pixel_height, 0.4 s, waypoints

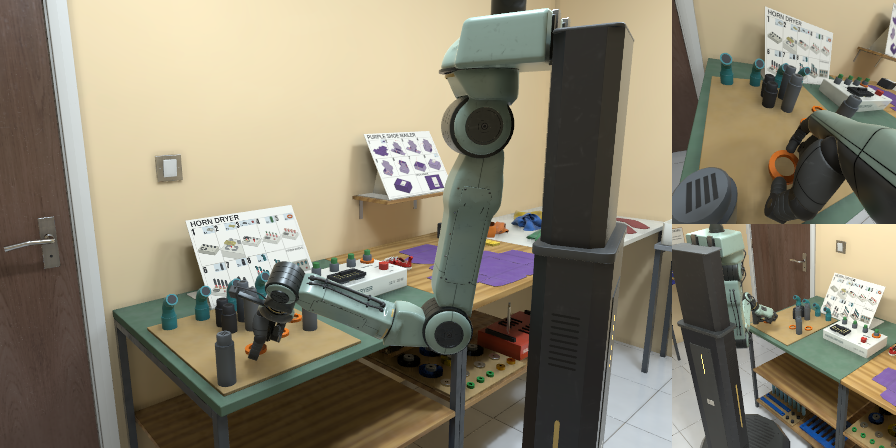R -201 542 1115, -32 95 0, 1 1 100, 26, tips 23 25 130, 22 88 130, 8 53 77, -13 51 68. Base. Camera 584, 0 21 98, 100 2 0

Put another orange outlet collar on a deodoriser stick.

R267316126500500500486t501523492i504477491m500502499r500500500 B500500500
